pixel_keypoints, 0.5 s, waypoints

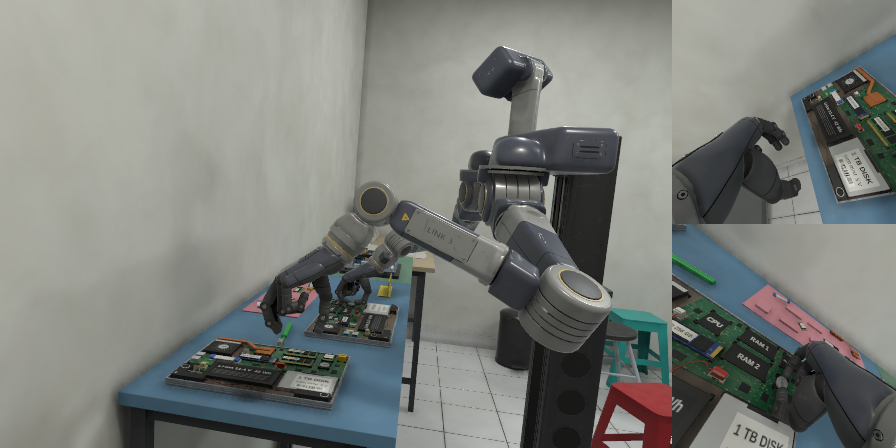R 45 244 1366, -14 99 7, -97 -15 20, 7, tips 17 31 107, 18 61 108, 7 45 65, -10 43 57, -22 41 52. L -62 166 748, -6 99 11, 100 6 3, 52, tips 15 -13 124, 24 -80 125, 7 -80 125, -10 -40 66, -22 -39 60. Base. Camera 404, 7 -99 -11

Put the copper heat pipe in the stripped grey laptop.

R519561500520622499509618501t500496501i499505499m500499504r500498503l500498503 L465541500485650500439647500t500501500r500500500l500499500 B500500500
